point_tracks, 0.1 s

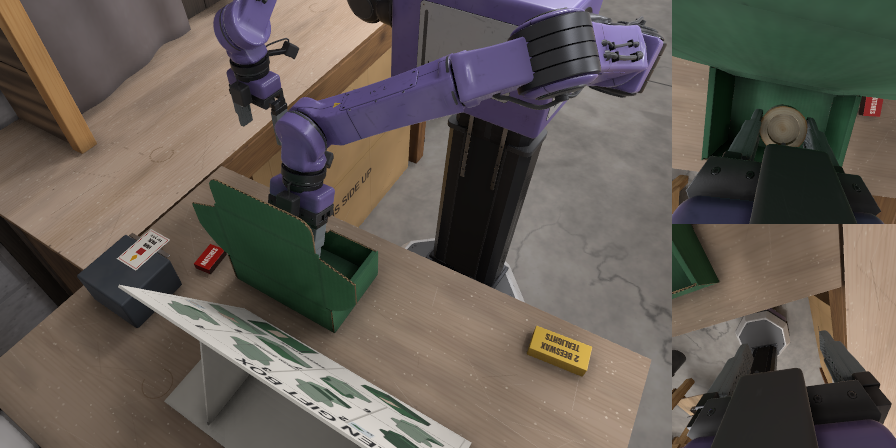R -143 -192 980, 6 66 75, -77 -44 46, 94. L -66 39 832, -11 85 52, -83 -37 41, 57. Camera 737, -6 -66 -75
0: (251.4, 72.4, 0.890)
1: (283.6, 136.6, 0.954)
2: (243.1, 116.3, 1.006)
10: (301.5, 183.0, 0.769)
11: (277.9, 237.6, 0.848)
12: (314.5, 255.3, 0.816)

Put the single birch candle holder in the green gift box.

0: (251.3, 72.4, 0.890)
1: (283.6, 136.7, 0.954)
2: (243.1, 116.4, 1.006)
10: (279.4, 198.9, 0.807)
11: (260.0, 250.9, 0.882)
12: (289.9, 266.3, 0.855)
